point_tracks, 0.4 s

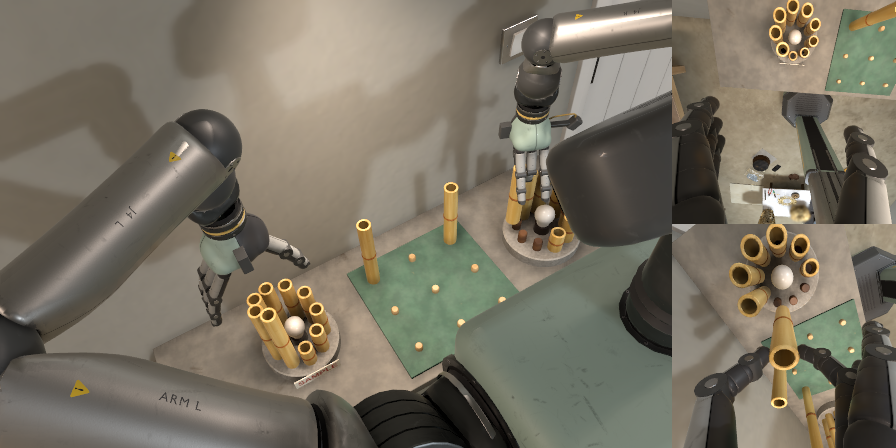R 392 -118 1134, 14 61 78, 7 78 -63, 25, tips 0 -22 144, 23 85 142, 0 20 146, -23 84 143. L -119 88 800, 15 61 78, 88 -44 17, 126, tips 0 76 145, 23 -74 147, 0 -74 147, -23 -74 147. Base. Camera 1953, -15 -61 -78
0: (528.8, 124.1, 1.041)
1: (518.0, 159.6, 1.148)
2: (524.0, 174.7, 1.120)
3: (0.000, -0.022, 0.144)
4: (0.023, 0.085, 0.142)
5: (0.000, 0.020, 0.146)
6: (-0.023, 0.084, 0.143)
10: (230.6, 234.3, 0.707)
11: (299.2, 260.2, 0.813)
12: (209.9, 304.7, 0.788)
13: (0.000, 0.076, 0.145)
14: (0.023, -0.074, 0.147)
15: (0.000, -0.074, 0.147)
16: (-0.023, -0.074, 0.147)
base: (0.000, 0.000, 0.000)

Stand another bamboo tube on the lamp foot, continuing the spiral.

0: (535.6, 120.7, 1.053)
1: (524.9, 158.4, 1.156)
2: (530.2, 168.3, 1.137)
3: (0.000, -0.006, 0.138)
5: (0.000, -0.006, 0.135)
6: (-0.023, 0.088, 0.140)
10: (230.7, 234.3, 0.707)
11: (299.2, 260.2, 0.813)
12: (209.9, 304.7, 0.788)
